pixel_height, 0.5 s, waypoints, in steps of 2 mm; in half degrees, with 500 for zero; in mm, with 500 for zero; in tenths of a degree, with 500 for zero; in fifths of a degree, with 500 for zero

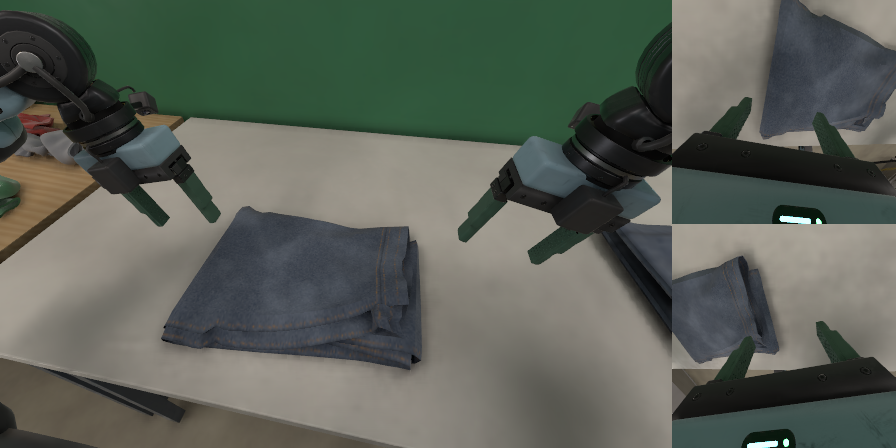R 207 255 223, -22 97 9, 95 24 -18, 86. L -221 273 291, 25 97 -1, 95 -25 -17, 86. Base. Head 10 45. Camera 1224, 0 71 71, 100 0 0

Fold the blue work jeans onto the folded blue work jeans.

R438249468495498506492 L199229462498501500497 B500500500 E500500
